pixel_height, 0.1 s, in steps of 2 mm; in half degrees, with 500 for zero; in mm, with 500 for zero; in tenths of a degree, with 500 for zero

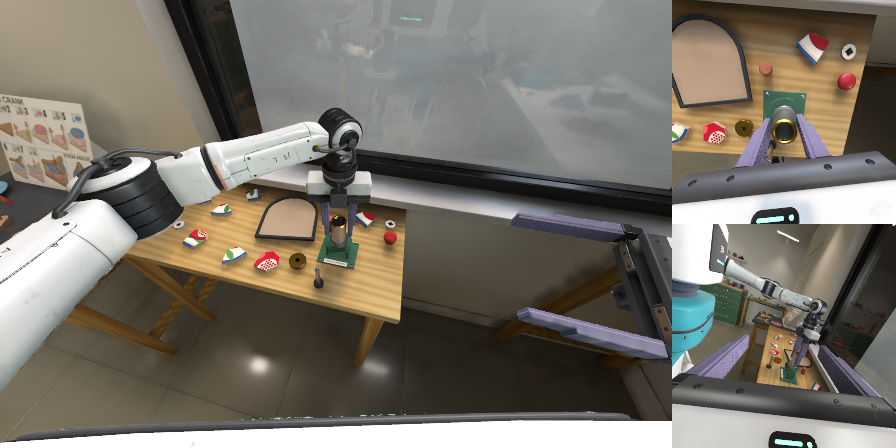R 258 261 158, -94 7 32, 30 -19 93, 128. L 7 440 363, 0 100 0, 100 0 -3, 46. Base. Camera 1326, 0 75 66, 100 0 0

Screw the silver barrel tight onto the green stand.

L338229443500449500500 B500500500
